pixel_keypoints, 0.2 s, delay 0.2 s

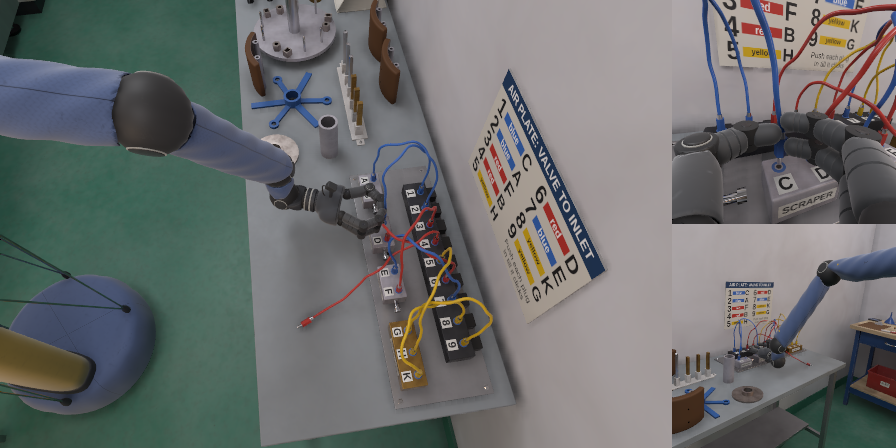R 124 -26 1081, 98 19 -8, -20 87 -45, 0, tips 0 -14 159, 15 5 161, -15 11 160. Base. Camera 1041, -1 -47 -88

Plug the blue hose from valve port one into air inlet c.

R501472506548479505547489505t500509494i500491495m500494497
